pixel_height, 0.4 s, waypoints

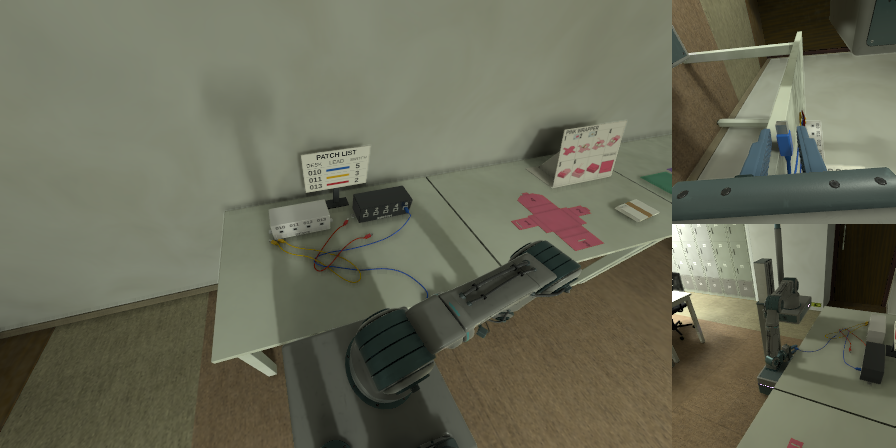R 340 807 306, -98 16 8, -17 -99 0, 28. Base. Camera 813, 0 76 65, 100 0 0

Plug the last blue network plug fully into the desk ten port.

R429305006500500500472 B500500500
